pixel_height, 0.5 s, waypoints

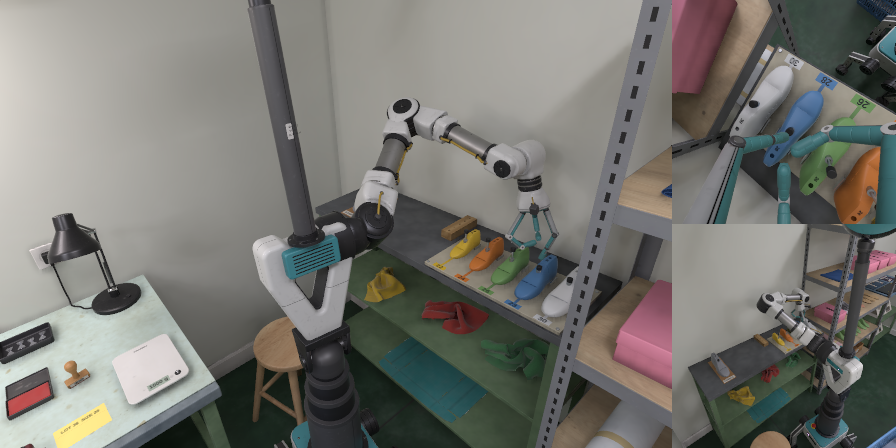R 520 710 985, 20 96 -22, -63 29 72, 10, tips 0 3 199, 13 8 146, -14 8 146. Base. Camera 813, -4 49 87, 100 9 0

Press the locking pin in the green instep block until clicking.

R541249123499500500499t500497500i500500500m500500500 B501500500
